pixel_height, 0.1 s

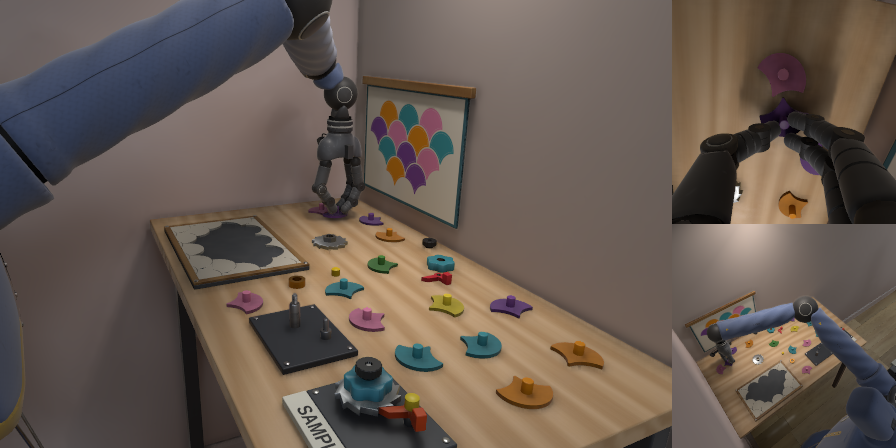R 11 359 1225, 0 100 0, 85 0 52, 5, tips 0 -15 176, 15 14 178, -15 11 177. Base. Camera 395, 1 32 95, 100 -2 0

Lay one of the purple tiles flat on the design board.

R333194064500490500495t500502499i500497499m500499500 B500500500
